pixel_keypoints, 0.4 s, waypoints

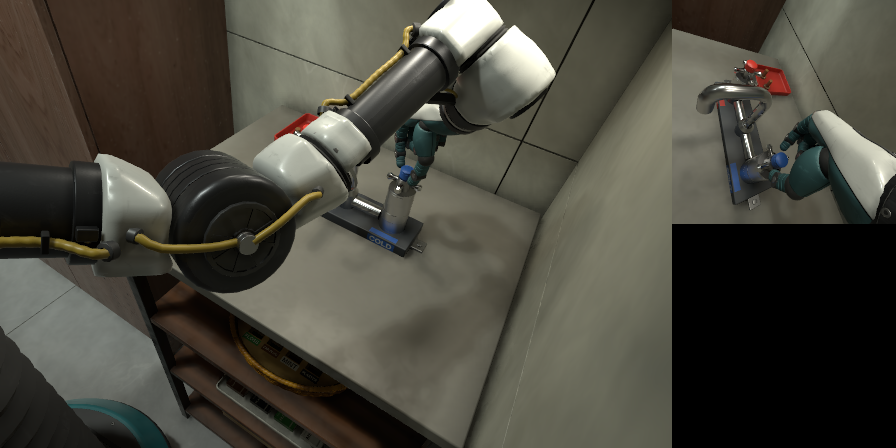R 109 -83 617, -12 71 70, -27 -70 66, 18, tips 15 24 124, 15 70 125, 7 44 65, -10 41 59, -22 41 53. Base. Camera 500, 11 -71 -70

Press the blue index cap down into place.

R592308500576429498564405502t500498500i500501500m500500507r500500506l500499505 B500500500
